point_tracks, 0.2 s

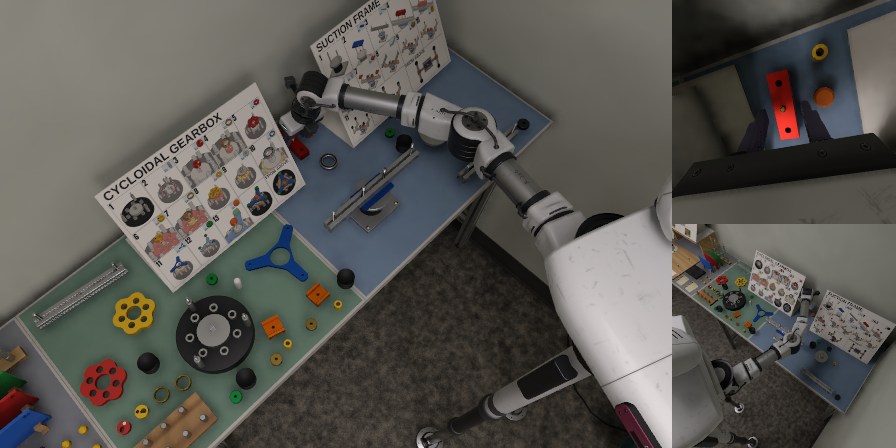R -107 -225 1441, -25 33 91, 74 -54 40, 46. Base. Camera 1227, 1 -45 -89
0: (302.9, 112.6, 1.332)
1: (284.0, 142.4, 1.428)
2: (303.5, 130.3, 1.454)
base: (0.000, 0.000, 0.000)

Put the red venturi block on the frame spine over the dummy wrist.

0: (301.6, 116.8, 1.350)
1: (283.0, 145.9, 1.446)
2: (302.3, 133.9, 1.472)
